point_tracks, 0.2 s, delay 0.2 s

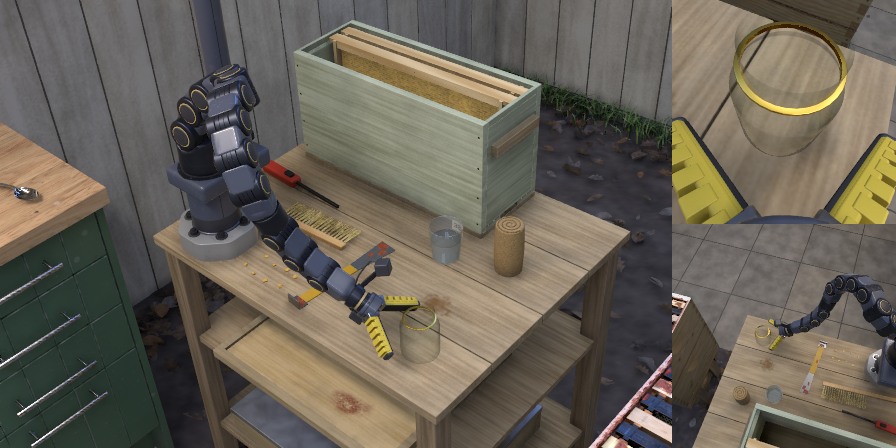R 120 189 1600, 81 58 0, -42 58 -70, 88. Camera 1178, -8 -79 -61
0: (348.0, 290.8, 1.600)
1: (414.6, 310.5, 1.638)
2: (392.2, 351.5, 1.563)

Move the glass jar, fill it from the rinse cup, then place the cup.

0: (332.6, 254.5, 1.609)
1: (394.7, 273.7, 1.665)
2: (378.9, 313.3, 1.585)
